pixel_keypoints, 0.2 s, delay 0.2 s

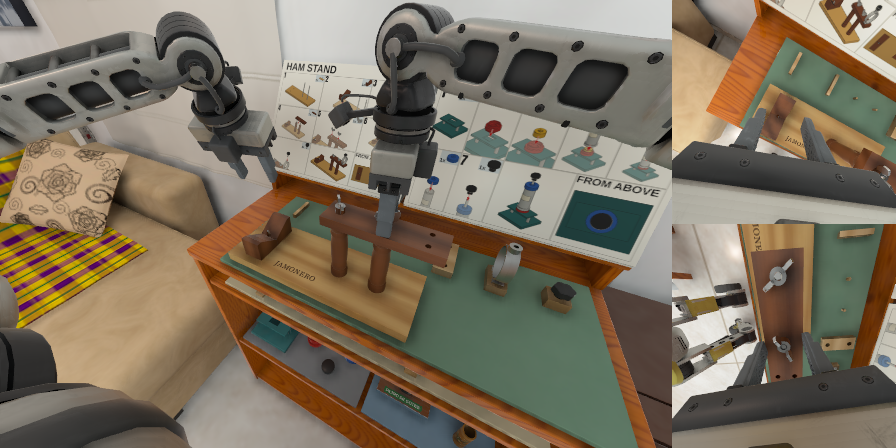R 78 -11 373, 0 79 62, 33 -58 74, 49. L -148 -96 465, 8 46 88, 98 14 -16, 50. Base. Camera 425, 0 -78 -62

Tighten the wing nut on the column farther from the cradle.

R563368500549493551551481453 L391342500 B500500500
